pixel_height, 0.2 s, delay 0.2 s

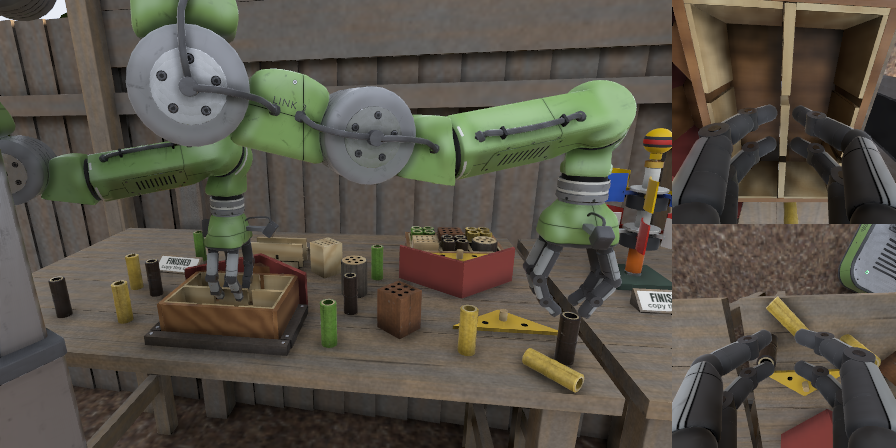R 321 281 530, 0 100 0, -99 0 16, 22, tips 18 -19 147, 18 19 146, -18 19 146, -18 -19 146. L -203 336 708, -3 100 -2, -15 -2 -99, 14, tips 18 15 147, 18 -15 147, -18 -15 147, -18 15 147. Base. Camera 404, -1 29 96, 100 2 0

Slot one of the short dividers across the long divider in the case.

R564300123500500500501t500500500i500500500m500500500r500500500 L234263112501500502504t500502500i500498500m500500500r500502500
